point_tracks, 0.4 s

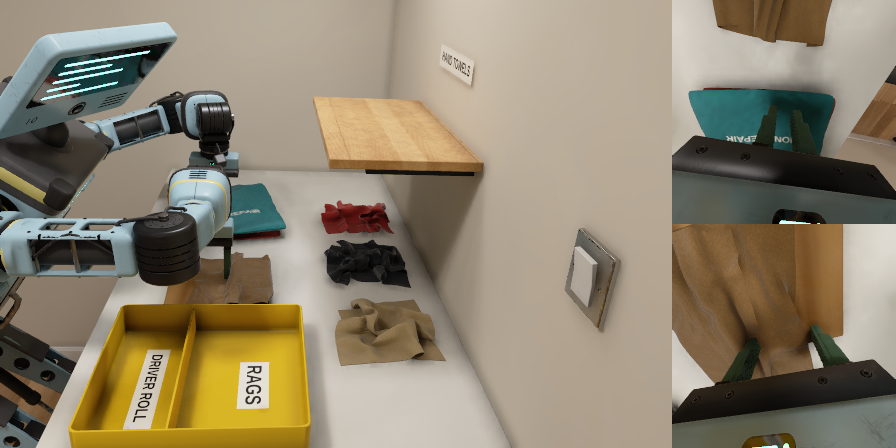R -279 105 1320, -6 91 40, -99 -1 -12, 71. L -290 -51 1467, -6 91 41, -99 -1 -11, 20. Base. Camera 661, 5 -92 -40
0: (204.9, 220.7, 1.272)
1: (227.8, 271.4, 1.326)
2: (184.8, 271.4, 1.314)
10: (213.5, 153.9, 1.418)
11: (206.1, 201.5, 1.465)
12: (223.0, 201.8, 1.469)
base: (0.000, 0.000, 0.000)

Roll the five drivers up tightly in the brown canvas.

0: (207.6, 222.2, 1.273)
1: (232.0, 272.9, 1.328)
2: (184.9, 272.6, 1.315)
10: (213.8, 154.2, 1.418)
11: (206.4, 201.7, 1.465)
12: (223.3, 202.0, 1.470)
